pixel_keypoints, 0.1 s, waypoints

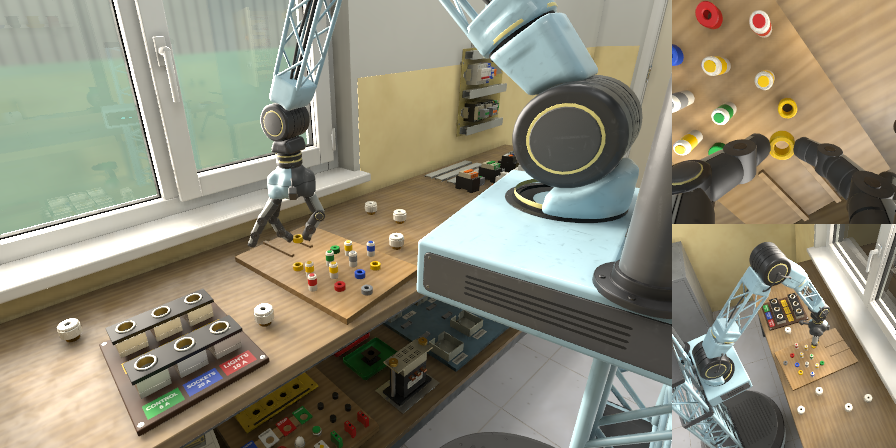R -98 23 1011, 5 91 41, -100 8 -5, 21, tips 0 -25 176, 30 106 170, 0 19 178, -30 106 172. Camera 544, -5 -91 -41

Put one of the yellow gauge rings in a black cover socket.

R444448481455516481445517482t500505499i500495503m500493498r500506496
